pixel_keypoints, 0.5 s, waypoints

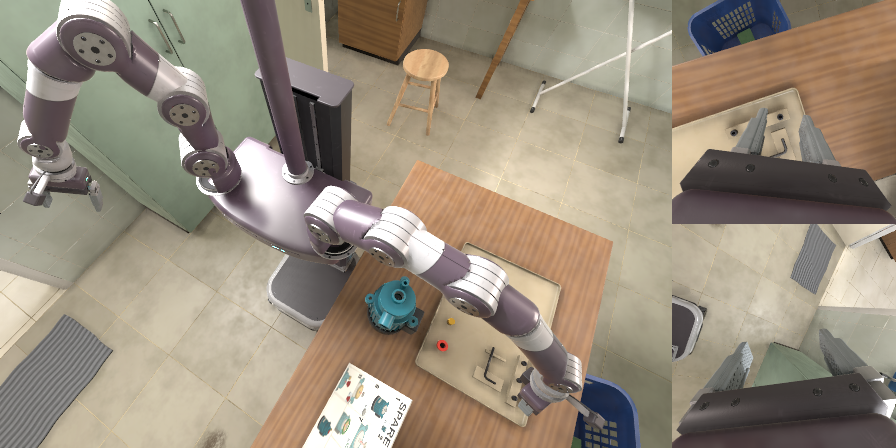R -672 -54 777, -38 53 76, -91 -8 -40, 94. L 489 442 752, 21 69 70, -85 48 -21, 46. Base. Camera 1004, -3 -45 -89

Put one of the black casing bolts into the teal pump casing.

R224420500266469500210462500 L700738542682767541694753534 B500500500
